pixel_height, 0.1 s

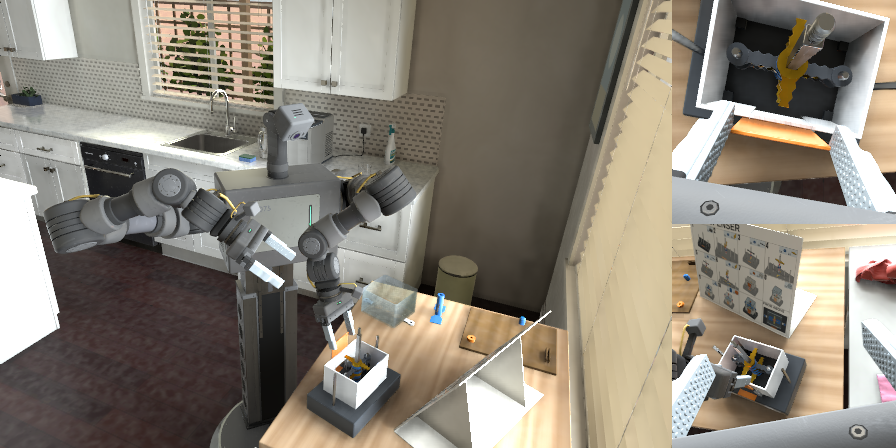R -94 527 899, 81 58 -11, -13 0 -99, 110. L 50 830 1047, 28 94 -21, -62 1 -78, 71. Base. Camera 1016, 2 42 91, 100 -4 0

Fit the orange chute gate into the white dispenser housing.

R283266490 L341338182500500501495
